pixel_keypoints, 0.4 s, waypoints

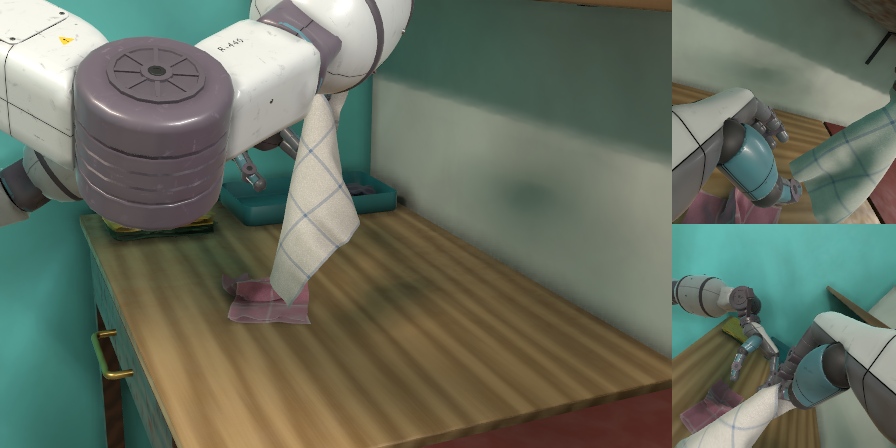R -23 -192 1161, -10 81 57, -36 -57 74, 0, tips 18 49 153, 29 60 154, 7 61 155. L -85 -73 1313, 40 75 -52, -88 14 -46, 60, tips 21 -18 153, 30 -98 155, 5 -98 154. Base. Camera 543, 1 -95 -30

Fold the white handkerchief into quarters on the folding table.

R491167500485296500480287500t508537483i499476488m500486492 L432361501434443499477436494t500496500i500505500m500504500 B500500500
